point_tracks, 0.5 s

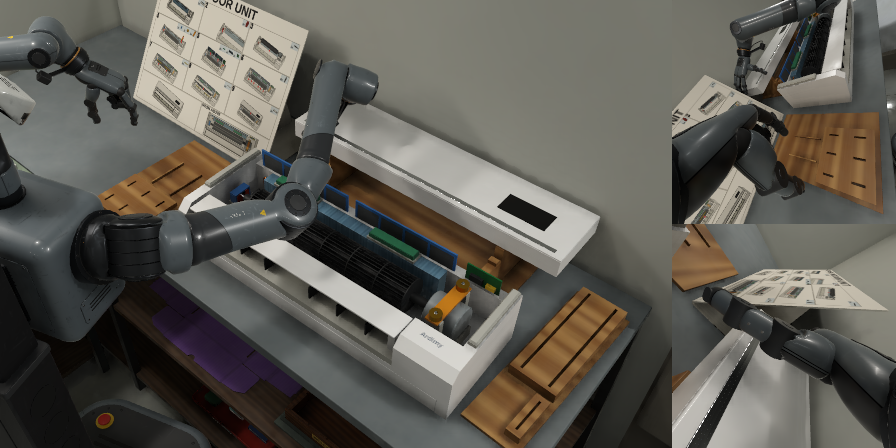R 1 -266 1741, 19 40 90, -70 -58 41, 66, tips 124 25 44, 29 108 122, 6 107 125, -18 107 121. L -498 -241 1624, 0 72 70, -100 3 -3, 46, tips 17 -4 123, 27 -88 125, 6 -44 75, -13 -40 67. Base. Camera 1165, 0 -72 -69
0: (325.5, 84.5, 1.633)
1: (348.1, 122.3, 1.723)
2: (323.2, 103.7, 1.758)
3: (0.124, 0.025, 0.044)
4: (0.029, 0.108, 0.122)
5: (0.006, 0.107, 0.125)
6: (-0.018, 0.107, 0.121)
10: (102.7, 70.4, 1.541)
11: (100.1, 116.7, 1.624)
12: (129.4, 116.0, 1.625)
13: (0.017, -0.004, 0.123)
14: (0.027, -0.088, 0.125)
15: (0.006, -0.044, 0.075)
16: (-0.013, -0.040, 0.067)
base: (0.000, 0.000, 0.000)

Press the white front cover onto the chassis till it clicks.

0: (328.8, 86.3, 1.629)
1: (351.2, 124.0, 1.719)
2: (326.5, 105.6, 1.754)
3: (0.124, 0.024, 0.044)
4: (0.029, 0.106, 0.123)
5: (0.006, 0.106, 0.124)
6: (-0.018, 0.106, 0.121)
10: (102.8, 70.4, 1.541)
11: (100.0, 116.6, 1.623)
12: (129.5, 116.0, 1.625)
14: (0.028, -0.089, 0.125)
